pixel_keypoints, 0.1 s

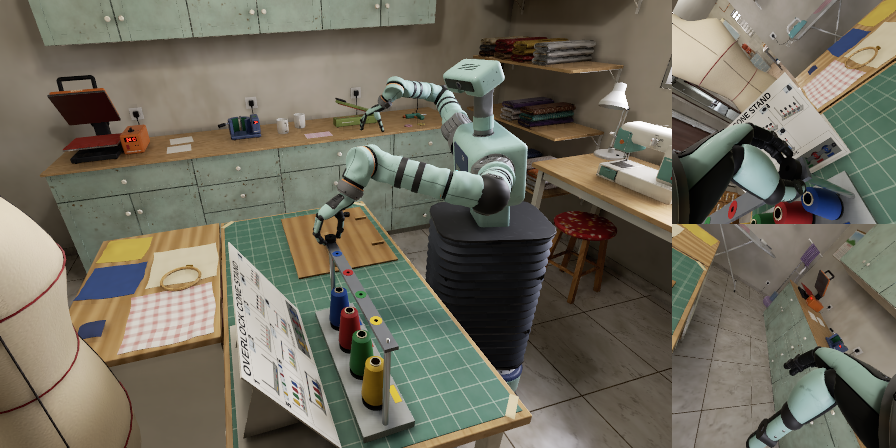R 160 -422 1721, 4 87 49, -89 -18 41, 81, tips 13 -10 103, 18 89 104, 3 90 105. L -13 33 958, 5 87 48, 85 -29 44, 30, tips 13 -18 104, 21 -60 105, 6 -61 105. Base. Camera 1607, -4 -88 -48

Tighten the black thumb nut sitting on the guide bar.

R535316500545358500524356500 L490452500499511510487527489t499499500i499501500m500500500 B500500500
